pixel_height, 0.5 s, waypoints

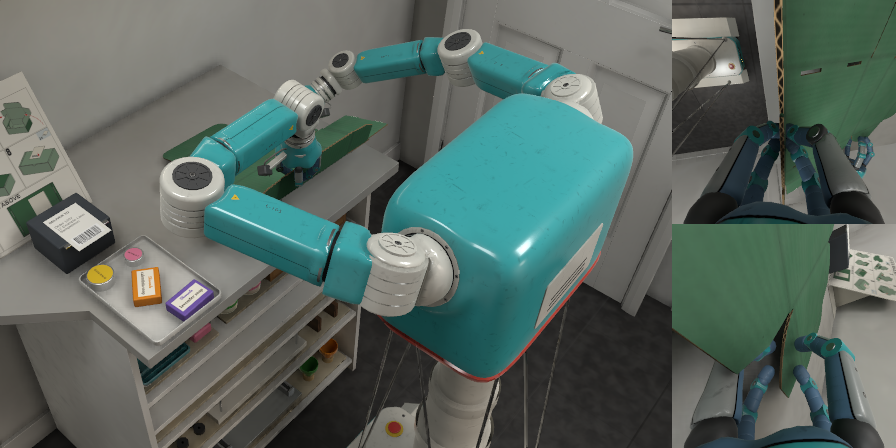R -102 1125 1457, -76 50 -42, -63 -42 65, 32, tips 0 -21 123, 24 0 123, 0 24 123, -25 0 123. L -38 1010 1159, 0 97 24, -100 1 -4, 0, tips 0 7 123, 6 0 123, 0 -6 123, -8 0 122. Base. Camera 1164, 2 70 71, 100 -3 0

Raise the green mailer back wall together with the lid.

R275128039500500500483t500510500i491500500m500491500r507500500 L298175154t500473478i462499460m501538461r536499463 B500500500
